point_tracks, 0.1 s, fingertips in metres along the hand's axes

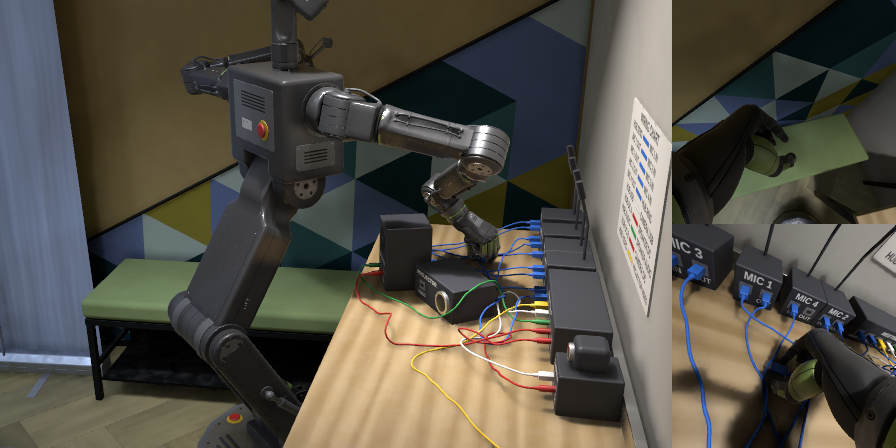R 378 87 1999, 13 86 49, 89 12 -44, 15, tips 15 26 125, 15 67 125, 7 44 74, -10 40 66, -22 39 59. L -7 -365 2428, 50 86 7, -8 13 -99, 10, tips 15 -29 124, 15 -64 125, 6 -44 74, -10 -41 66, -21 -39 60. Base. Camera 794, 0 -94 -35
0: (480.1, 216.4, 1.940)
1: (475.3, 255.8, 2.007)
2: (488.5, 257.6, 1.991)
3 thumb: (0.015, 0.026, 0.125)
4 index: (0.015, 0.067, 0.125)
5 middle: (0.007, 0.044, 0.074)
6 ring: (-0.010, 0.040, 0.066)
7 little: (-0.022, 0.039, 0.059)
10: (313.4, 72.6, 2.419)
11: (332.4, 106.1, 2.414)
12: (333.2, 106.3, 2.443)
13 thumb: (0.015, -0.029, 0.124)
14 index: (0.015, -0.064, 0.125)
15 middle: (0.006, -0.044, 0.074)
16 ring: (-0.010, -0.041, 0.066)
17 little: (-0.021, -0.039, 0.060)
base: (0.000, 0.000, 0.000)

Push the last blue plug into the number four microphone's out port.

0: (481.3, 216.8, 1.939)
1: (476.3, 256.3, 2.006)
2: (489.5, 258.1, 1.991)
4 index: (0.014, 0.068, 0.126)
6 ring: (-0.010, 0.040, 0.067)
7 little: (-0.021, 0.039, 0.059)
10: (313.5, 72.6, 2.419)
11: (332.5, 106.1, 2.414)
12: (333.2, 106.3, 2.443)
14 index: (0.015, -0.064, 0.126)
15 middle: (0.005, -0.044, 0.074)
